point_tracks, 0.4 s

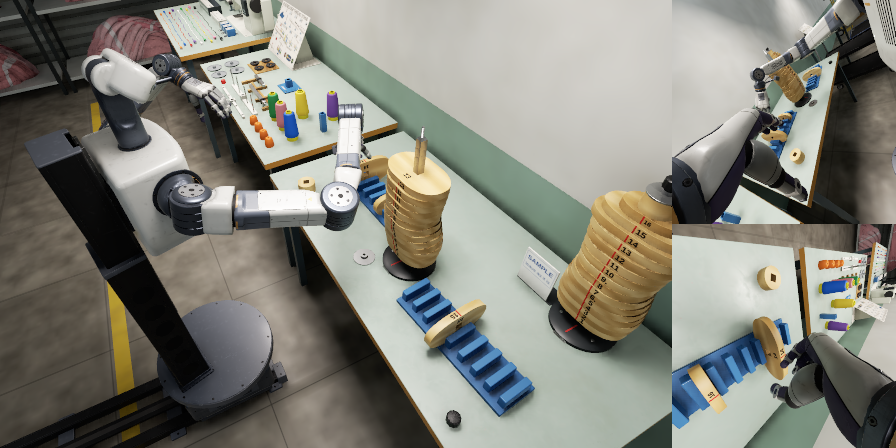R 94 -232 1371, 63 45 63, -63 -19 76, 16, tips 15 25 125, 15 69 125, 7 43 74, -10 40 66, -21 39 59. L -420 -365 1382, 35 78 52, -80 -4 60, 96, tips 15 12 123, 21 -106 124, 4 -106 125, -13 -107 122, -28 -104 102. Base. Camera 998, -6 -72 -69
0: (340.7, 133.7, 1.295)
1: (366.3, 154.8, 1.358)
2: (359.2, 154.1, 1.384)
3: (0.015, 0.025, 0.125)
4: (0.015, 0.069, 0.125)
5: (0.007, 0.043, 0.074)
6: (-0.010, 0.040, 0.066)
7: (-0.021, 0.039, 0.059)
10: (193.3, 82.3, 1.320)
11: (201.7, 118.1, 1.416)
12: (222.7, 114.0, 1.347)
13: (0.015, 0.012, 0.123)
14: (0.021, -0.106, 0.124)
15: (0.004, -0.106, 0.125)
16: (-0.013, -0.107, 0.122)
17: (-0.028, -0.104, 0.102)
base: (0.000, 0.000, 0.000)

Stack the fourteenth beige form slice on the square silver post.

0: (348.4, 128.5, 1.365)
1: (366.3, 153.8, 1.436)
2: (360.2, 150.8, 1.461)
4: (0.015, 0.068, 0.125)
5: (0.006, 0.044, 0.075)
6: (-0.010, 0.040, 0.065)
10: (193.2, 82.3, 1.320)
11: (201.7, 118.1, 1.416)
12: (222.6, 114.0, 1.347)
